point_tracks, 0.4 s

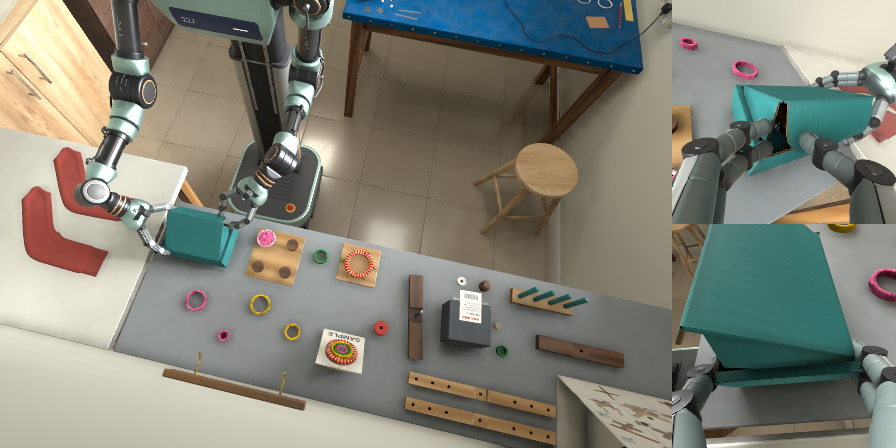R -492 23 1153, 62 44 65, -24 89 -38, 114, tips 0 -65 147, 12 66 147, -12 67 147. L -315 -15 1121, -69 69 20, -72 -68 -11, 25, tips 0 23 145, 12 -19 146, -12 -18 147. Base. Camera 1131, 3 -38 -92
0: (133.1, 212.3, 1.076)
1: (180.3, 211.0, 1.178)
2: (162.3, 251.2, 1.128)
3: (0.000, -0.065, 0.147)
4: (0.012, 0.066, 0.147)
5: (-0.012, 0.067, 0.147)
10: (253.7, 188.5, 1.097)
11: (221.2, 212.4, 1.118)
12: (232.8, 223.0, 1.123)
13: (0.000, 0.023, 0.145)
14: (0.012, -0.019, 0.146)
15: (-0.012, -0.018, 0.147)
base: (0.000, 0.000, 0.000)

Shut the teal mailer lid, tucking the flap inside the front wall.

0: (133.2, 212.5, 1.075)
1: (179.3, 212.5, 1.176)
2: (164.3, 248.5, 1.131)
3: (0.000, -0.040, 0.150)
4: (0.012, 0.040, 0.150)
5: (-0.012, 0.038, 0.150)
10: (254.6, 196.8, 1.104)
11: (220.3, 218.4, 1.125)
12: (234.1, 233.3, 1.119)
13: (0.000, 0.034, 0.144)
14: (0.012, -0.026, 0.147)
15: (-0.012, -0.025, 0.147)
